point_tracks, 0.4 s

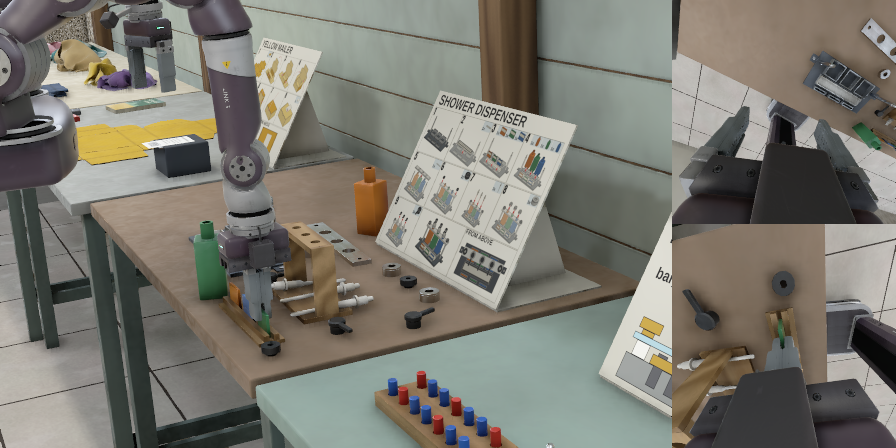R -112 127 1654, 8 96 28, -92 17 -35, 4. L -349 -269 2141, 8 96 28, 65 17 -74, 94. Base. Camera 615, -7 -96 -28
0: (251.5, 231.2, 1.621)
1: (267.0, 307.2, 1.658)
2: (251.7, 310.5, 1.650)
10: (144.7, 19.2, 2.108)
11: (168.5, 84.6, 2.099)
12: (137.2, 80.3, 2.184)
base: (0.000, 0.000, 0.000)

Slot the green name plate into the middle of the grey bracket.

0: (248.5, 201.8, 1.608)
1: (262.7, 279.1, 1.646)
2: (250.7, 282.3, 1.637)
10: (144.7, 19.1, 2.108)
11: (168.5, 84.6, 2.099)
12: (137.2, 80.3, 2.184)
